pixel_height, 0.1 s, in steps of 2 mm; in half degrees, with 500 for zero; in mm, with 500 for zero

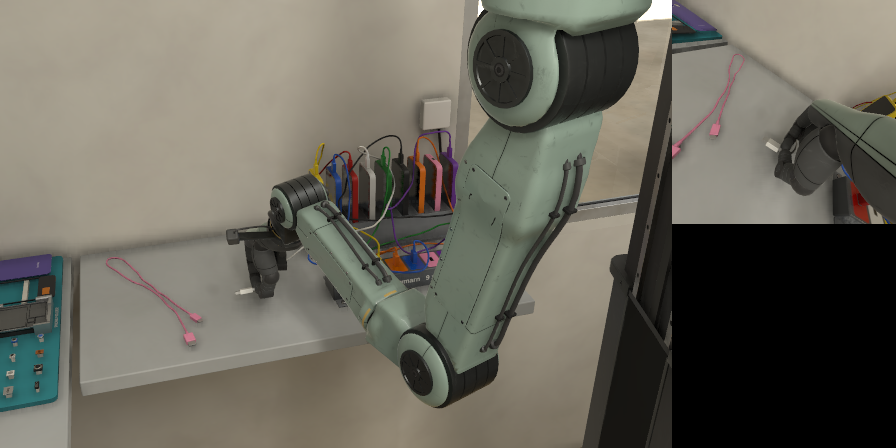R -138 739 1137, -10 99 -3, -32 0 95, 0, tips 22 48 128, 25 64 130, 8 55 75, -14 52 67. Camera 1612, 0 47 88, 100 1 0

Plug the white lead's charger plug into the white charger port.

R263280446505499490500t502513492i503487493m500499500r500500500
